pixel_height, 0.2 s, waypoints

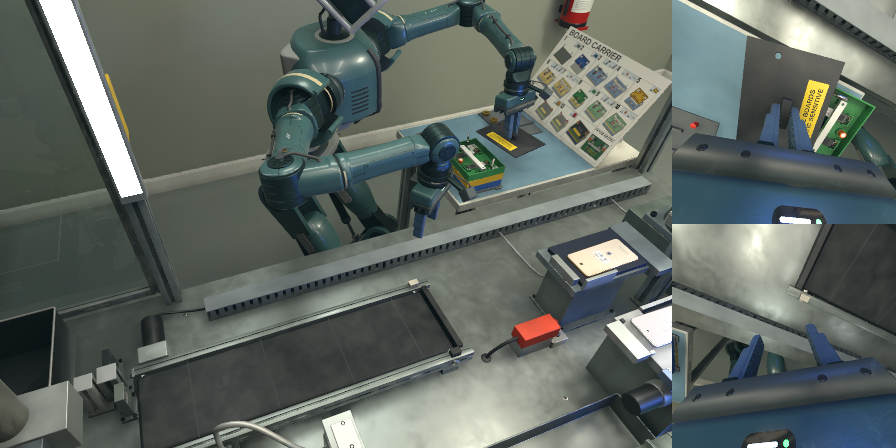R 191 735 767, -1 100 0, -55 -1 -84, 60. L 498 778 1186, 9 98 -15, -85 0 -53, 13. Base. Camera 894, -1 69 72, 100 1 0

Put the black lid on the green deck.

R425222160500500500500 L509131117500501500487 B500500500
